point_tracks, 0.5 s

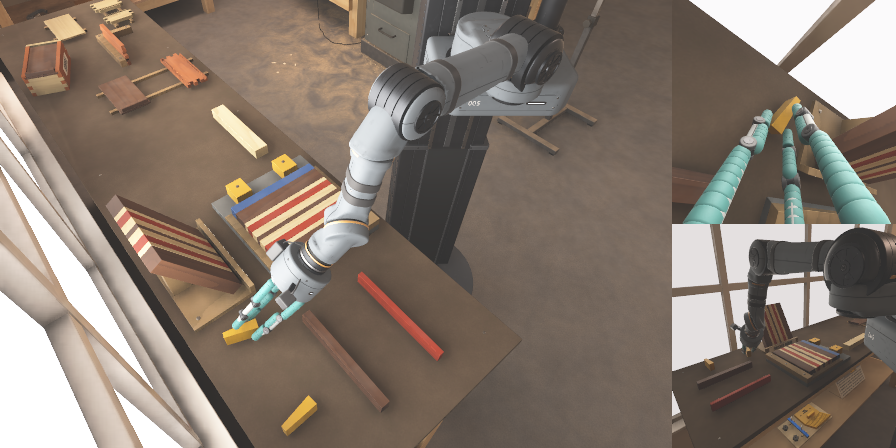R -173 199 893, -64 66 39, -66 -22 -72, 37. Base. Camera 863, 0 -62 -78
0: (284.7, 286.3, 0.847)
1: (259.9, 323.6, 0.914)
2: (237.0, 321.8, 0.873)
base: (0.000, 0.000, 0.000)

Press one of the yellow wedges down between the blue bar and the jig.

0: (285.3, 287.4, 0.851)
1: (260.6, 324.6, 0.918)
2: (237.9, 322.9, 0.877)
